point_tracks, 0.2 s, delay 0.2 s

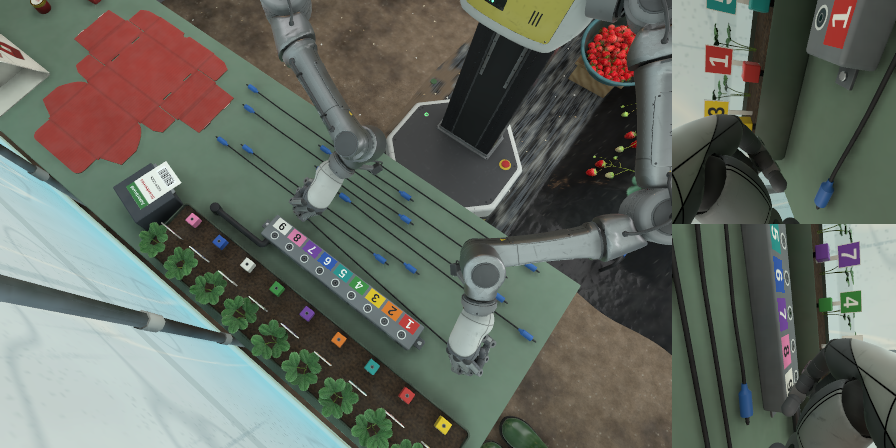R -89 -60 1023, -63 3 78, -32 90 -29, 16, tips 16 27 123, 18 71 124, 7 47 80, -11 43 71. L 303 292 888, 53 67 52, 68 -70 21, 15, tips 16 -28 122, 18 -70 124, 7 -47 80, -11 -43 71. Base. Camera 1817, -3 -32 -95
0: (328.8, 194.5, 0.929)
1: (301.0, 192.0, 1.028)
2: (296.0, 204.9, 1.017)
3: (0.016, 0.027, 0.123)
4: (0.018, 0.071, 0.124)
5: (0.007, 0.047, 0.080)
6: (-0.011, 0.043, 0.071)
10: (456.2, 330.2, 0.825)
11: (482.7, 354.1, 0.891)
12: (472.7, 366.7, 0.884)
13: (0.016, -0.028, 0.122)
14: (0.018, -0.070, 0.124)
15: (0.007, -0.047, 0.080)
16: (-0.011, -0.043, 0.071)
base: (0.000, 0.000, 0.000)

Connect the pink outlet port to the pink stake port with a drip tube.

0: (328.9, 199.4, 0.941)
1: (300.4, 197.7, 1.038)
2: (296.3, 208.5, 1.029)
3: (0.016, 0.031, 0.122)
4: (0.018, 0.069, 0.124)
5: (0.007, 0.048, 0.080)
6: (-0.011, 0.044, 0.071)
10: (454.1, 333.3, 0.838)
11: (480.0, 358.4, 0.902)
12: (471.6, 368.9, 0.896)
13: (0.016, -0.031, 0.122)
14: (0.018, -0.069, 0.124)
15: (0.007, -0.047, 0.081)
16: (-0.010, -0.043, 0.071)
